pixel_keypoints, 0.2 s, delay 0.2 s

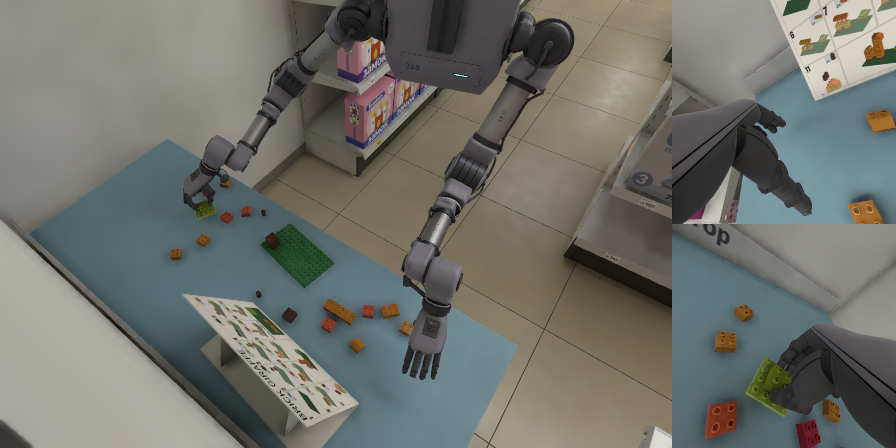R -448 -65 1410, 1 62 78, -93 30 -22, 26, tips 15 25 124, 22 66 126, 5 66 125, -12 43 56, -28 40 51. L 198 311 1040, 4 61 79, 38 -74 56, 96, tips 15 12 123, 26 -105 124, 5 -106 125, -16 -106 122, -40 -102 103. Base. Camera 1121, -4 -61 -79

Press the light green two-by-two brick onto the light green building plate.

R383445467396480469387486469t503527491i499486495m500488495r500500500l500500500 L584655500 B500500500
